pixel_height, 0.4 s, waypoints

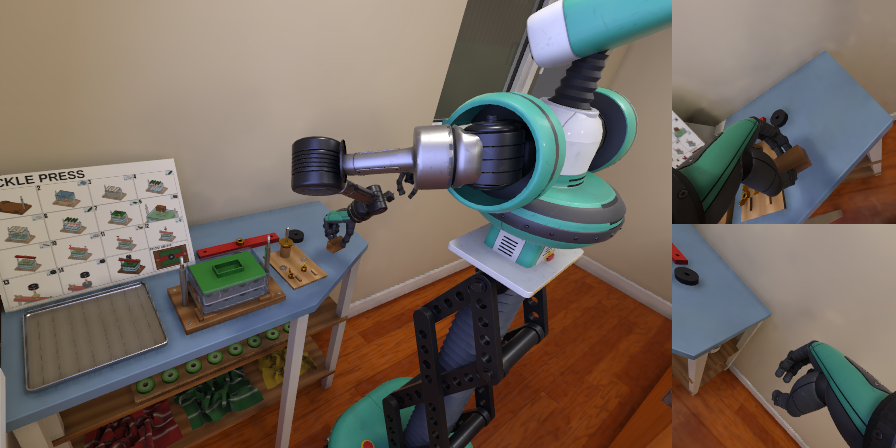R 339 565 1195, 0 100 0, -77 0 64, 18, tips 15 30 125, 24 63 125, 6 63 126, -10 40 66, -21 39 60. L 101 636 952, -1 100 0, 73 1 -68, 25, tips 15 -26 124, 24 -65 126, 6 -66 125, -10 -41 57, -21 -41 52. Base. Camera 718, 8 52 85, 99 -15 0

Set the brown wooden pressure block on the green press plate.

R406192154500500500501t500499500m500501500r500500500l500500500 L331233142494506498485t501481495i498510497m500508497r499499499l500499499 B500500500
